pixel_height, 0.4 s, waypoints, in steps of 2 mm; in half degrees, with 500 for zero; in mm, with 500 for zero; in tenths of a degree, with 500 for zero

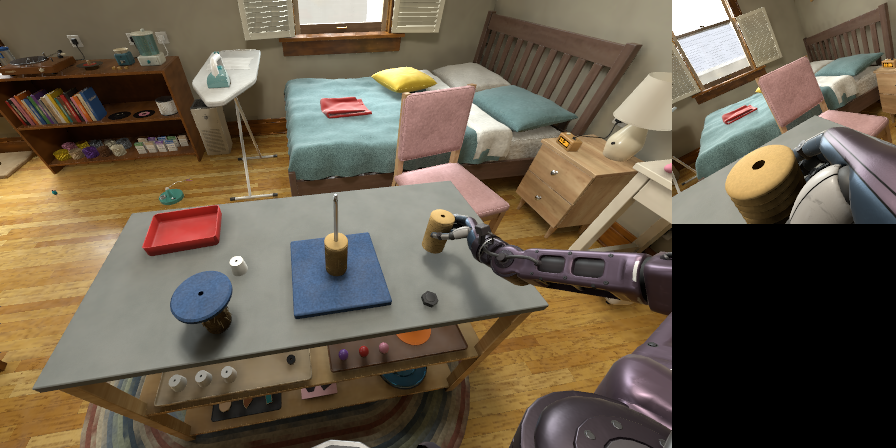R 261 487 485, -72 47 52, 58 0 81, 56, tips 13 8 105, 18 82 106, 3 72 105, -11 72 102, -23 73 91. Base. Camera 1395, -1 70 72, 100 1 0

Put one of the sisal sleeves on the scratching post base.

R407186518501445500486t500505500i500500500m500496499r500500500l500500500 B500500500
